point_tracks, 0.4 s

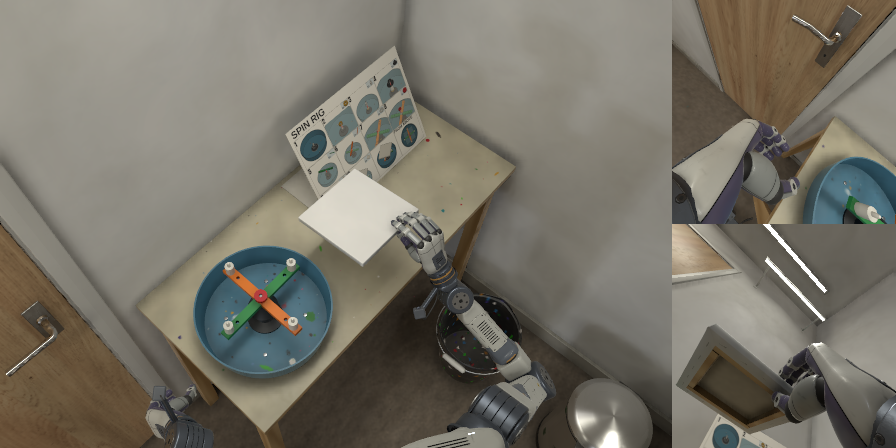R 142 3 1444, -69 -67 29, 5 -44 -90, 9, tips 16 32 123, 22 56 125, 4 56 125, -13 55 121, -28 55 110. L -327 354 1317, 17 -31 94, 90 -35 -28, 40, tips 15 -19 124, 21 -74 125, 4 -75 125, -12 -75 122, -28 -77 109. Camera 1470, 0 -52 -85
0: (435.2, 259.9, 1.409)
1: (396.0, 226.9, 1.456)
2: (397.7, 221.4, 1.431)
3: (0.016, 0.032, 0.123)
4: (0.022, 0.056, 0.125)
5: (0.004, 0.056, 0.125)
6: (-0.013, 0.055, 0.121)
7: (-0.028, 0.055, 0.110)
10: (153.7, 427.3, 1.205)
11: (190.9, 388.3, 1.309)
12: (167.1, 396.2, 1.326)
13: (0.015, -0.019, 0.124)
14: (0.021, -0.074, 0.125)
15: (0.004, -0.075, 0.125)
16: (-0.012, -0.075, 0.122)
17: (-0.028, -0.077, 0.109)

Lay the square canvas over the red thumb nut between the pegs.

0: (401.4, 279.2, 1.366)
1: (362.3, 243.5, 1.409)
2: (363.1, 239.8, 1.391)
3: (0.015, 0.054, 0.115)
4: (0.020, 0.042, 0.119)
5: (0.005, 0.050, 0.122)
6: (-0.012, 0.052, 0.120)
7: (-0.028, 0.053, 0.109)
10: (153.4, 427.4, 1.205)
11: (190.6, 388.4, 1.309)
12: (166.9, 396.3, 1.326)
14: (0.021, -0.073, 0.125)
